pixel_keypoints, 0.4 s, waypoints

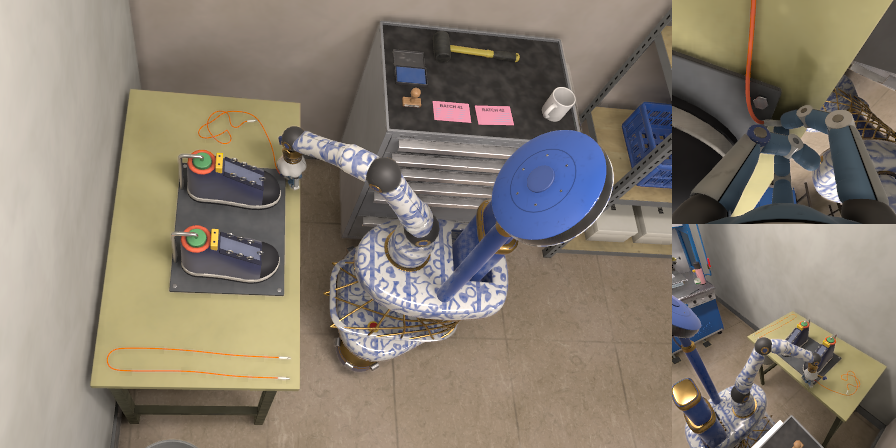R -151 -143 2250, -11 44 89, 99 16 4, 13, tips 0 28 100, 7 1 134, -8 1 134. Base. Camera 1962, 17 -43 -89

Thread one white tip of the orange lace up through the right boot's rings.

R455400494451428495457429495t500500500i490499494m511499494 B500500500
